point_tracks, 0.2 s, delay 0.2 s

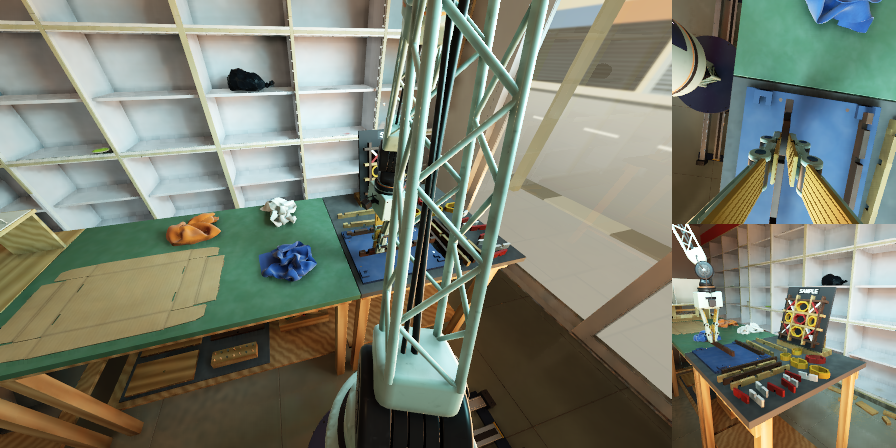R 156 79 821, -1 78 63, -26 -61 75, 11. Base. Camera 651, 0 -79 -61
0: (382.3, 218.6, 0.745)
1: (379.5, 247.4, 0.809)
2: (376.1, 241.8, 0.832)
base: (0.000, 0.000, 0.000)

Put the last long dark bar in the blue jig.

0: (388.0, 232.5, 0.721)
1: (384.4, 260.6, 0.786)
2: (382.1, 256.6, 0.802)
